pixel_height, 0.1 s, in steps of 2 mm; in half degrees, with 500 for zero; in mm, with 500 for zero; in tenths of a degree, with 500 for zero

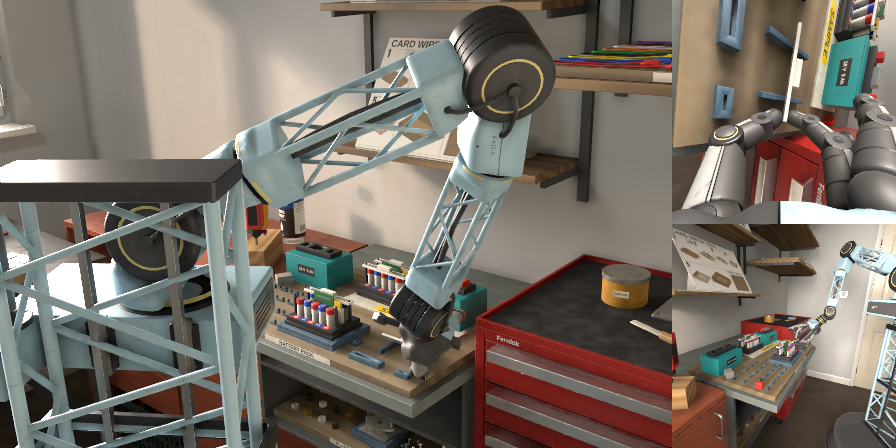R 156 723 1399, 13 67 73, 42 -71 57, 3, tips 0 -14 175, 30 98 175, 0 13 178, -30 95 177. Base. Camera 1633, -1 31 95, 100 4 0

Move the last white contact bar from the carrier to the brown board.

R429352455500500500507t500496499i500500500m500504500r500500500 B500500500
